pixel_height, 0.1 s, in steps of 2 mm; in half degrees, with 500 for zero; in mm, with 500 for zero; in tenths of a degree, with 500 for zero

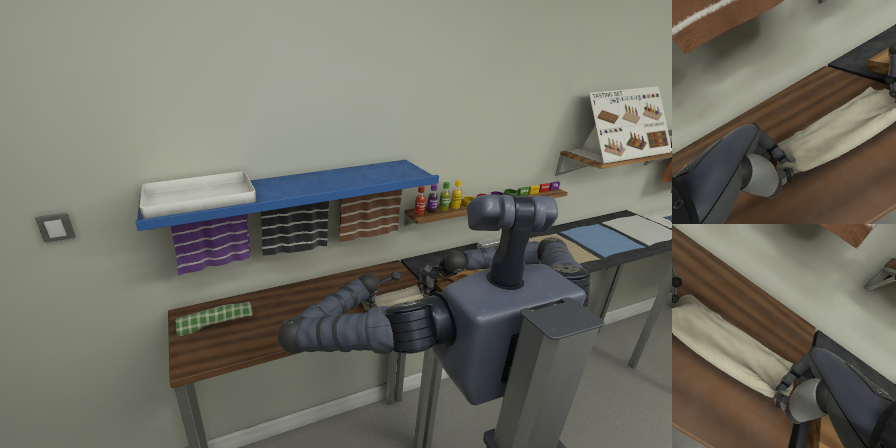R 326 946 1282, -11 99 -3, -40 -2 92, 0, tips 15 38 123, 17 52 124, 7 45 63, -10 43 56, -22 42 51. L 118 942 1207, 20 97 13, 29 7 -96, 0, tips 15 -40 123, 17 -55 124, 7 -45 63, -10 -43 56, -22 -42 51. Base. Camera 1816, 0 45 89, 100 1 0

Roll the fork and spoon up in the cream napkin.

R422290439499500500500t504529487i505474486m500500500r500500500l501500501 L369301440499500499500t503474488i505525487m500500500r499500501l500500500 B500500500
